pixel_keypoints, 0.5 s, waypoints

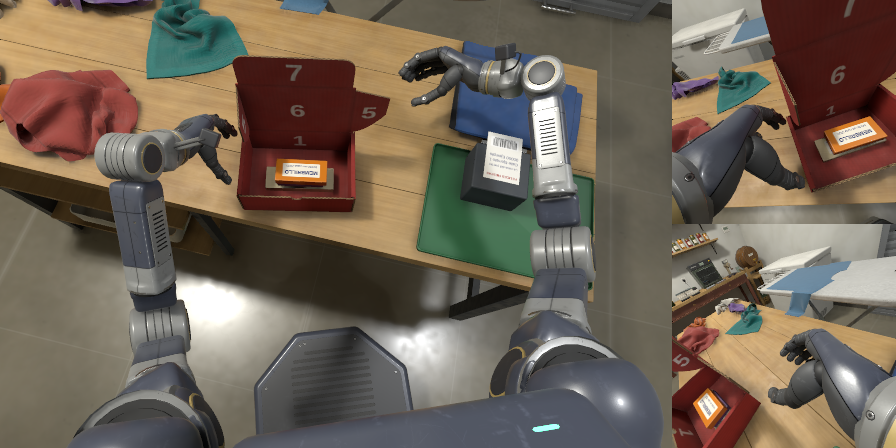R 153 -277 805, -82 37 44, -25 -92 30, 54, tips 15 13 124, 21 82 126, 4 81 126, -12 82 122, -27 84 109. L -212 -135 781, 32 32 89, 5 93 -36, 88, tips 15 5 124, 24 -99 126, 6 -98 125, -10 -41 66, -22 -39 60. Base. Camera 1610, 5 -32 -95

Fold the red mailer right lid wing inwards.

R594262518544329519535289516t500500500i500500500m500500500r500500500 L363363553399443548401377543t500500500i500500500m500500500r500500500l500500500 B500500500
